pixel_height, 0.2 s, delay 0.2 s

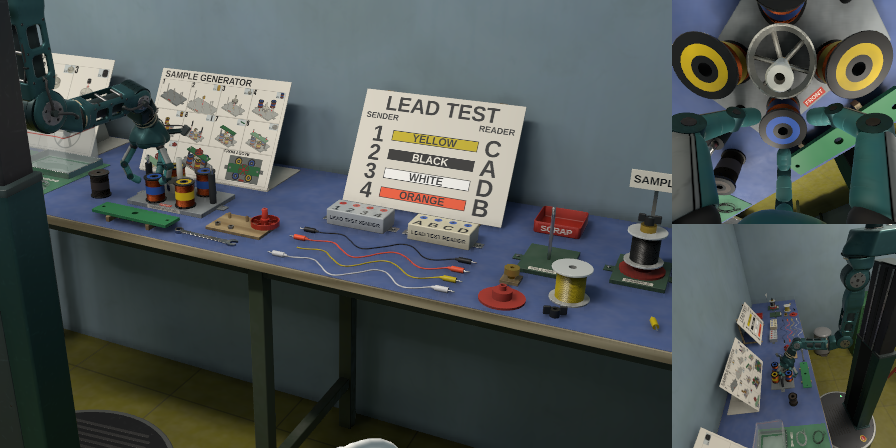R -463 722 2004, 0 100 0, -20 0 -98, 58, tips 0 -38 143, 32 19 143, -33 19 144. Base. Camera 791, 0 39 92, 100 0 0

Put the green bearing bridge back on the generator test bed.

R151160116500500500501t500499501i501501502m499501501 B500500500
